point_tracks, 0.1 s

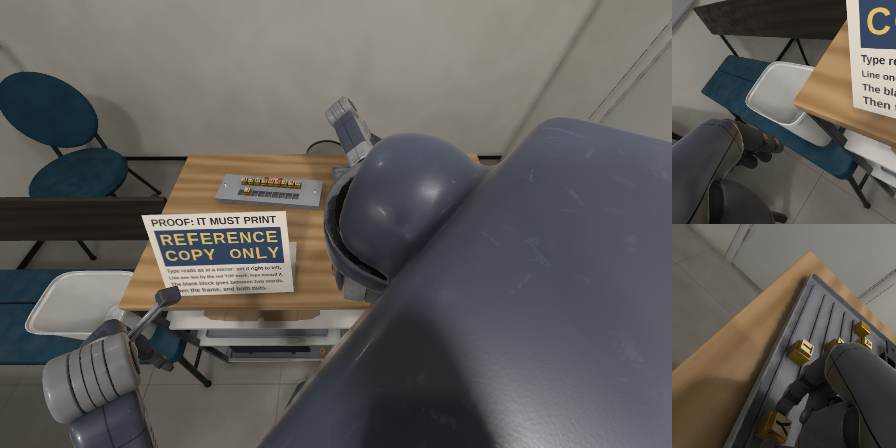R 126 -187 890, 0 59 81, 99 -10 8, 12, tips 15 27 124, 15 66 125, 7 44 74, -10 40 66, -21 39 59. L -353 231 502, 0 59 81, 88 38 -28, 96, tips 15 12 123, 21 -106 124, 4 -106 125, -13 -107 122, -28 -104 102. Base. Head -62 54. Camera 639, 0 -59 -81
0: (378.3, 134.4, 0.793)
1: (368.7, 166.1, 0.889)
2: (378.4, 165.2, 0.892)
3: (0.015, 0.027, 0.124)
4: (0.015, 0.066, 0.125)
5: (0.007, 0.044, 0.074)
6: (-0.010, 0.040, 0.066)
7: (-0.021, 0.039, 0.059)
10: (97.3, 330.8, 0.405)
11: (165.8, 364.6, 0.486)
12: (122.3, 332.8, 0.518)
13: (0.015, 0.012, 0.123)
14: (0.021, -0.106, 0.124)
15: (0.004, -0.106, 0.125)
16: (-0.013, -0.107, 0.122)
17: (-0.028, -0.104, 0.102)
base: (0.000, 0.000, 0.000)
head: (-1.083, 0.943)

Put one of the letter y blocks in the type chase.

0: (378.3, 134.4, 0.793)
1: (369.2, 166.0, 0.889)
2: (378.0, 165.2, 0.891)
3: (0.015, 0.031, 0.124)
4: (0.015, 0.063, 0.125)
7: (-0.021, 0.039, 0.060)
10: (97.3, 330.7, 0.405)
11: (165.8, 364.6, 0.486)
12: (122.3, 332.8, 0.518)
head: (-1.081, 0.942)
